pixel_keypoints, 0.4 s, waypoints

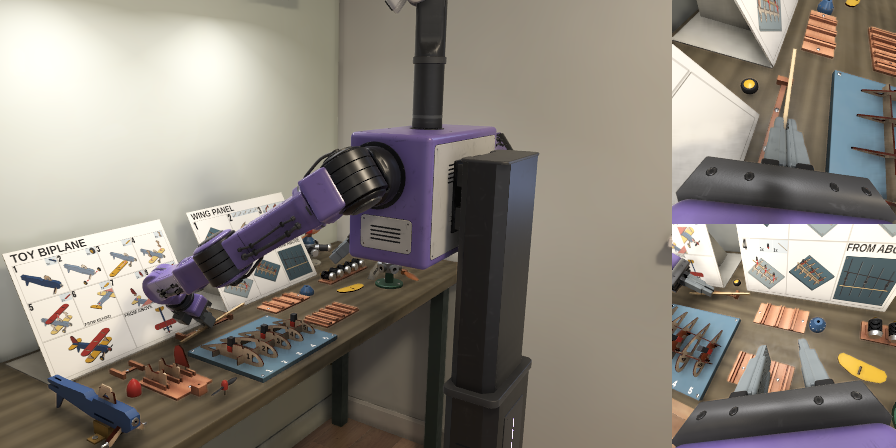R 2 90 1737, -71 65 28, 17 -23 96, 41. L -331 251 1581, 34 54 77, 88 11 -46, 5. Base. Camera 628, 1 -97 -22

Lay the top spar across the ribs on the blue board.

R530505500 L350577487377611488371610486
